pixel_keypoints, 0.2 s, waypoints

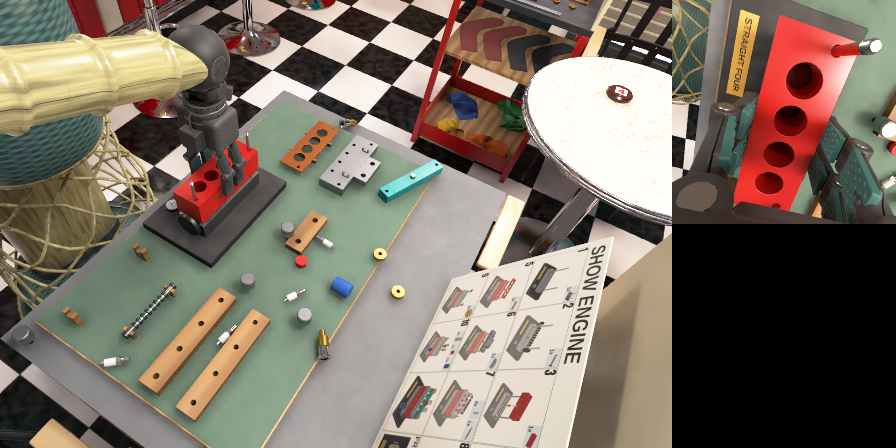R -213 -92 805, -9 59 80, 86 46 -24, 56. Base. Camera 724, 10 -59 -80

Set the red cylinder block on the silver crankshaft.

R371349507367414505396437508
